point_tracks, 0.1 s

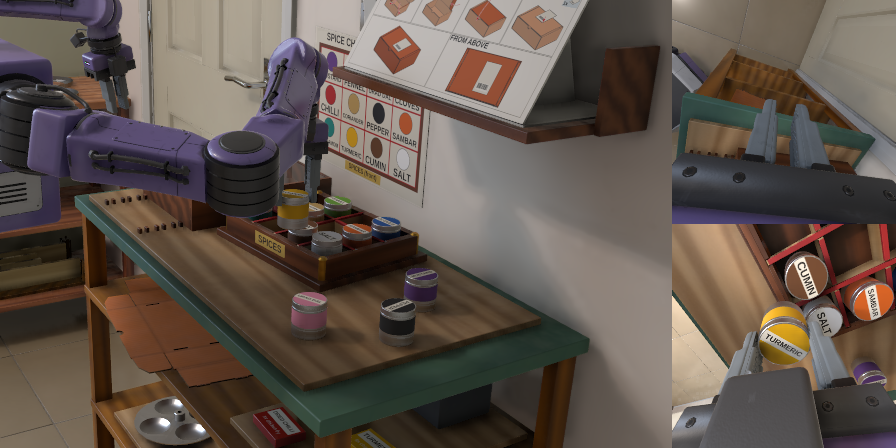R -69 -47 1498, -5 94 34, 92 -9 39, 49. L -469 -257 1972, 7 86 51, 73 -39 56, 18. Base. Camera 1466, 5 -94 -35
0: (295.2, 122.5, 1.458)
1: (272.9, 196.1, 1.485)
2: (312.5, 192.6, 1.512)
10: (105.7, 50.0, 1.911)
11: (124.1, 100.6, 1.982)
12: (108.8, 106.2, 1.961)
base: (0.000, 0.000, 0.000)

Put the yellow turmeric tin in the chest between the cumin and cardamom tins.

0: (284.9, 111.3, 1.526)
1: (265.6, 179.6, 1.566)
2: (300.4, 180.7, 1.569)
10: (105.6, 50.0, 1.911)
11: (123.9, 100.7, 1.982)
12: (108.6, 106.2, 1.961)
base: (0.000, 0.000, 0.001)
